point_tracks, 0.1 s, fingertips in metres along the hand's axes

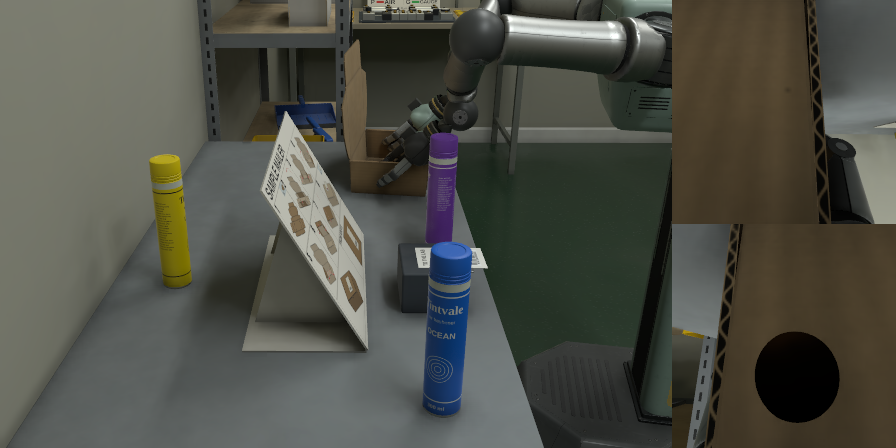R 152 -210 1918, -71 55 43, -20 42 -88, 6, tips 0 -13 143, 23 11 144, 0 11 145, -23 12 145. L 113 -105 1687, -70 60 39, -19 37 -91, 6, tips 0 14 145, 23 -10 145, 0 -10 146, -23 -9 145. Base. Camera 624, -1 -91 -40
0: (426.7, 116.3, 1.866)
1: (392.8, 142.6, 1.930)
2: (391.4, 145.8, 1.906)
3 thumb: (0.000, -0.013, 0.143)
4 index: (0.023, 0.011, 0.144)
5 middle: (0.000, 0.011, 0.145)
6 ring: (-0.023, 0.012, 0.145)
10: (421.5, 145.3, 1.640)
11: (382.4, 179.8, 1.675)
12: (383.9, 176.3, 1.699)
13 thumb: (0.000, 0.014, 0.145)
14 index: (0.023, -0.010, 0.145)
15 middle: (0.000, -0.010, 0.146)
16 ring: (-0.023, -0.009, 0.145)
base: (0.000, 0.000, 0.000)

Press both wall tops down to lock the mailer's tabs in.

0: (428.3, 123.0, 1.872)
1: (392.8, 147.1, 1.934)
2: (391.6, 150.7, 1.910)
4 index: (0.023, 0.012, 0.144)
5 middle: (0.000, 0.012, 0.145)
10: (423.4, 153.1, 1.647)
11: (381.9, 184.8, 1.679)
12: (383.3, 181.1, 1.703)
13 thumb: (0.000, 0.014, 0.144)
14 index: (0.023, -0.011, 0.145)
15 middle: (0.000, -0.011, 0.146)
16 ring: (-0.023, -0.010, 0.145)
